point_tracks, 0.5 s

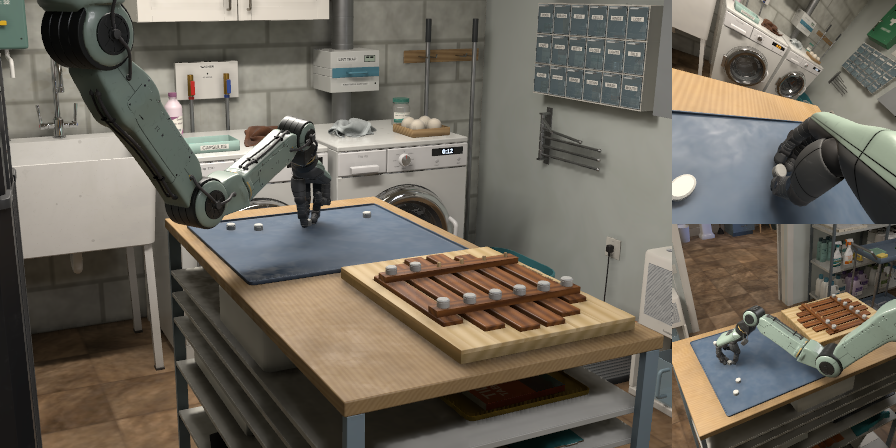R -71 -15 2100, 0 96 27, 30 -25 92, 18, tips 19 36 149, 31 74 150, 8 73 150, -13 49 79. Base. Camera 568, 0 -96 -27
0: (305.6, 169.0, 2.068)
1: (303.4, 218.8, 2.082)
2: (308.6, 214.9, 2.118)
3: (0.019, 0.036, 0.149)
4: (0.031, 0.074, 0.150)
5: (0.008, 0.073, 0.150)
6: (-0.013, 0.049, 0.079)
base: (0.000, 0.000, 0.000)

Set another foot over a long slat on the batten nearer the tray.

0: (305.7, 169.5, 2.069)
1: (304.8, 218.3, 2.091)
2: (307.5, 216.3, 2.110)
3: (0.020, 0.045, 0.147)
4: (0.030, 0.069, 0.149)
5: (0.008, 0.068, 0.149)
